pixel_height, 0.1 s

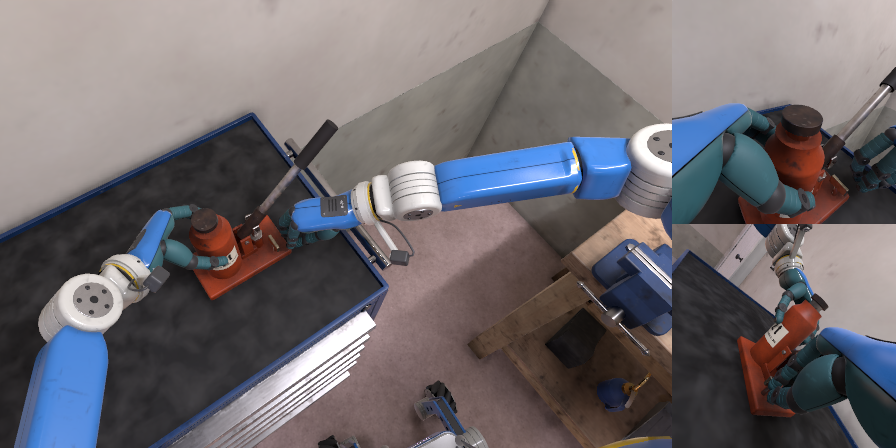R -35 688 313, -41 91 -1, -91 -42 -3, 0, tips 15 39 125, 21 51 126, 4 50 126. L -159 644 294, 70 67 26, 35 0 -94, 54, tips 16 -8 124, 22 -76 125, 5 -78 125. Camera 748, 4 89 45, 100 -5 0

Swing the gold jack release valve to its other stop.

R293239058500500500500t500507498i499495498m500498499 L213239099500500500485t497468495i499518496m500510498
